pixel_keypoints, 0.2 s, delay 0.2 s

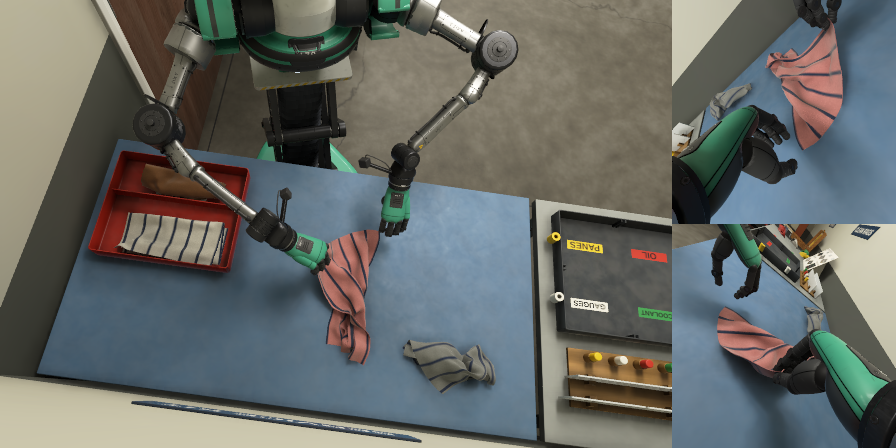R -51 90 1206, 7 40 91, 96 22 -17, 0, tips 16 39 126, 22 51 126, 4 53 127, -13 47 122, -27 49 109. L 139 -7 1302, -6 37 93, 11 -92 38, 31, tips 15 -24 124, 21 -70 125, 4 -70 125, -13 -70 122, -28 -72 109. Base. Camera 2083, 7 -36 -93

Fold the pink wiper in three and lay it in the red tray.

R482510471483536474490539473t501525490i498487495m501491496r500500500l500500500 L554469500547481501546509499t500500500i500501500m500500500r500500500l500500500 B500500500
